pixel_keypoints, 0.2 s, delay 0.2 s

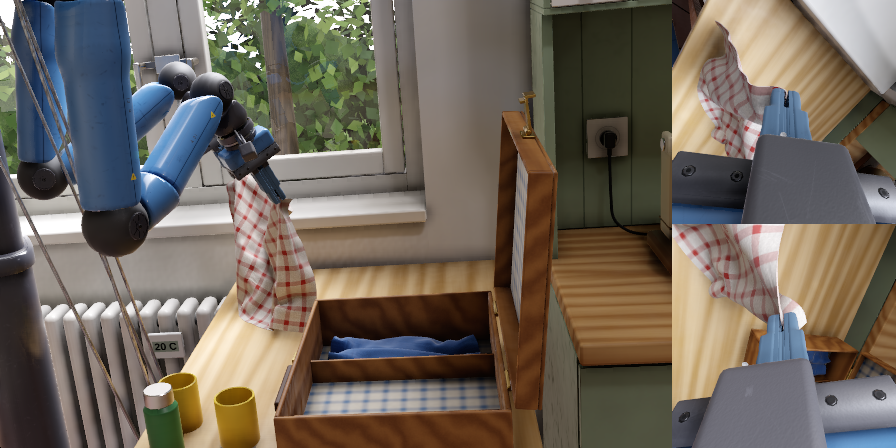R -111 -54 1593, 46 76 45, 78 -59 20, 2. L -212 -112 1818, 47 78 41, 79 -58 20, 2. Base. Camera 659, -10 -95 -28

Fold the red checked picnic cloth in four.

R406377500433461500445449500 L369349500402416500396423500 B500500500
